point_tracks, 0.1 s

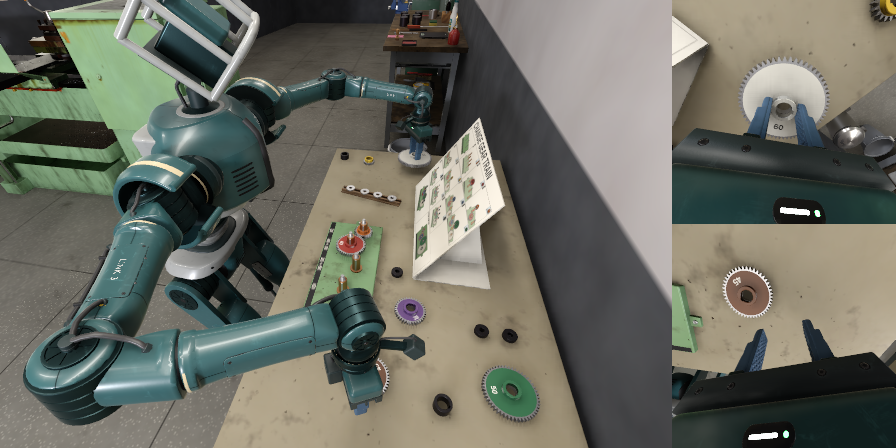R 32 277 557, 3 75 66, 25 63 -74, 51. L 292 -259 1229, 3 75 66, -29 -63 72, 33. Base. Camera 687, -3 -75 -66
0: (354.4, 352.5, 0.479)
1: (348.2, 368.2, 0.583)
2: (360.4, 410.2, 0.531)
10: (418.4, 122.0, 1.150)
11: (410.9, 149.5, 1.248)
12: (417.4, 156.3, 1.210)
base: (0.000, 0.000, 0.000)

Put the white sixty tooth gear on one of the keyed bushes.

0: (353.8, 352.9, 0.478)
1: (347.7, 368.5, 0.583)
2: (359.9, 410.5, 0.531)
10: (418.1, 113.3, 1.106)
11: (412.6, 144.5, 1.193)
12: (414.5, 147.2, 1.178)
